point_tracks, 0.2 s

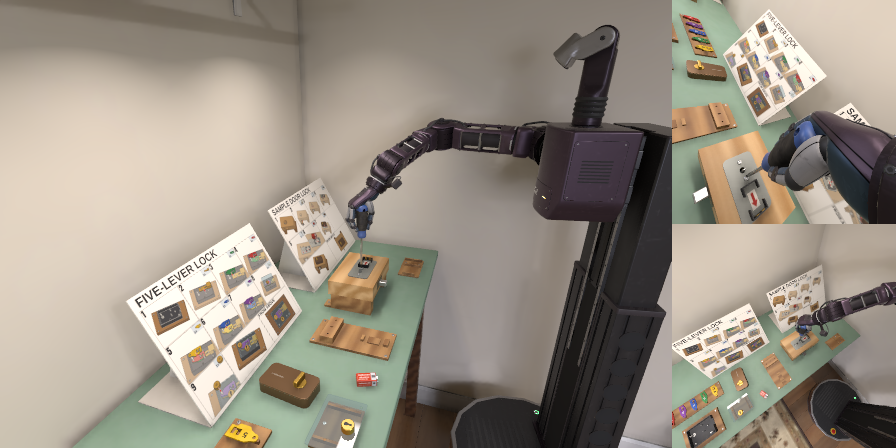R 74 9 1110, 6 96 27, -98 11 -16, 20, tips 11 21 104, 19 55 105, 5 53 105, -8 36 47, -18 35 43. Base. Camera 652, -2 -93 -37
0: (358.3, 185.7, 1.077)
1: (366.9, 225.4, 1.113)
2: (353.7, 226.9, 1.107)
3: (0.011, 0.021, 0.104)
4: (0.019, 0.055, 0.105)
5: (0.005, 0.053, 0.105)
6: (-0.008, 0.036, 0.047)
7: (-0.018, 0.035, 0.043)
base: (0.000, 0.000, 0.000)

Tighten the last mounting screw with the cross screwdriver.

0: (360.8, 187.9, 1.082)
1: (365.3, 228.5, 1.110)
2: (357.0, 228.0, 1.117)
3: (0.012, 0.038, 0.099)
4: (0.018, 0.045, 0.103)
5: (0.005, 0.045, 0.101)
6: (-0.008, 0.035, 0.047)
7: (-0.018, 0.034, 0.043)
